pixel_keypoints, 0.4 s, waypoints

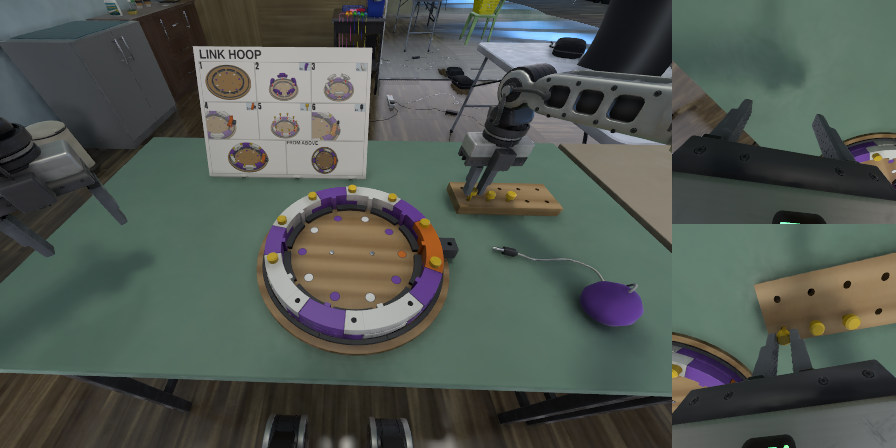R 306 -78 560, 0 68 73, 100 0 0, 17. L -381 10 381, 0 68 73, 74 -49 46, 83. Base. Head 2 47. Camera 416, 0 -68 -73

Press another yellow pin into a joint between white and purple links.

R661339372627428394638428394 L173406500 B500500500 E500500
